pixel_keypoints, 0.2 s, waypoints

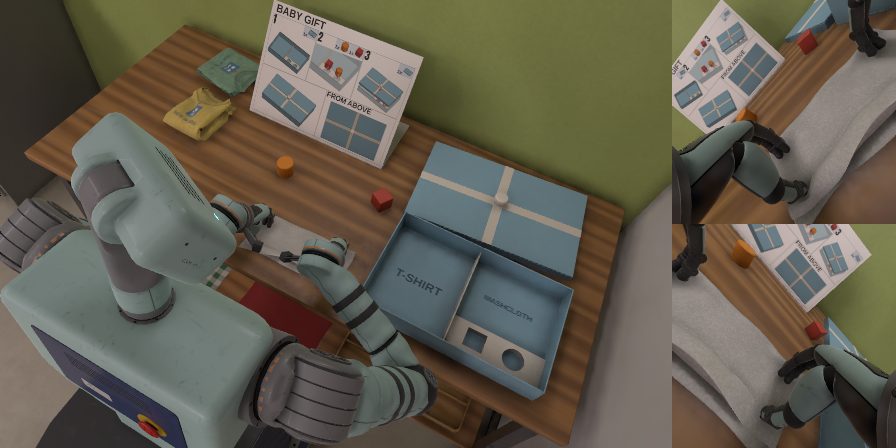R -8 92 1116, -7 55 83, 47 -72 51, 41, tips 12 12 104, 18 66 105, 4 65 105. L -178 18 1152, -7 55 83, -47 72 -51, 42, tips 13 -13 104, 18 -66 105, 4 -67 105. Base. Camera 994, 7 -55 -83

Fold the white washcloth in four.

R498519499484585489505536508t501470496i500518500m500522499 L420468500413535491436489508t501530496i500478499m500471497 B500500500
